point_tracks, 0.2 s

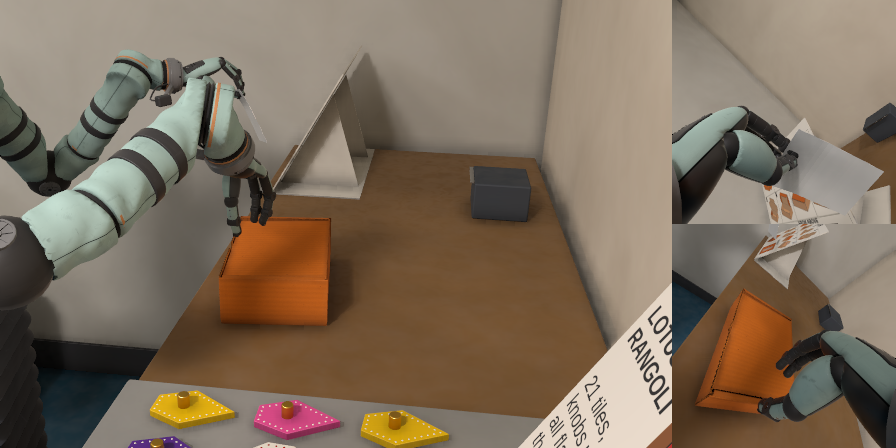R -123 -3 1039, -2 92 39, 47 -33 82, 37, tips 13 14 105, 18 64 105, 4 64 106. L -188 -252 1443, 67 52 53, -63 78 3, 0, tips 12 -37 101, 17 -43 104, 1 -44 103. Base. Camera 556, 2 -92 -38
0: (244.3, 137.3, 0.993)
1: (234.6, 227.6, 1.016)
2: (257.9, 214.0, 1.063)
3: (0.013, 0.014, 0.105)
4: (0.018, 0.064, 0.105)
5: (0.004, 0.064, 0.106)
10: (189.3, 52.8, 1.380)
11: (234.2, 96.6, 1.444)
12: (240.7, 88.5, 1.443)
13: (0.012, -0.037, 0.101)
14: (0.017, -0.043, 0.104)
15: (0.001, -0.044, 0.103)
base: (0.000, 0.000, 0.000)

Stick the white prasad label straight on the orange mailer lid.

0: (250.6, 137.7, 0.993)
1: (240.6, 228.0, 1.016)
2: (264.1, 214.5, 1.063)
3: (0.012, 0.014, 0.105)
4: (0.018, 0.064, 0.106)
10: (188.9, 54.5, 1.371)
11: (234.6, 98.1, 1.434)
12: (241.0, 89.9, 1.433)
13: (0.016, -0.061, 0.088)
14: (0.016, -0.019, 0.088)
15: (0.004, -0.033, 0.096)
